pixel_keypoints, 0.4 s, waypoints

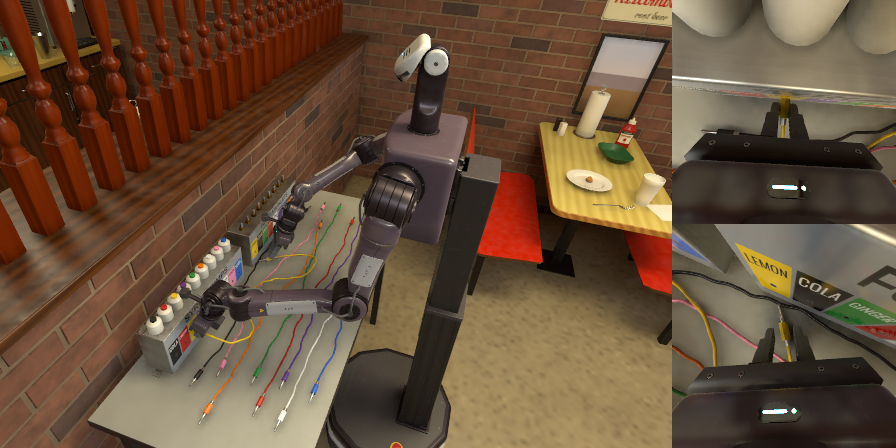R -247 112 1612, -46 75 47, -18 -60 78, 26. L -411 324 1269, -45 63 64, 31 -56 77, 13. Base. Camera 1878, 5 -80 -60

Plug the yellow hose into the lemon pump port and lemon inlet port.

R447509515438553510434541508 L375629499367655495363662503 B500500500
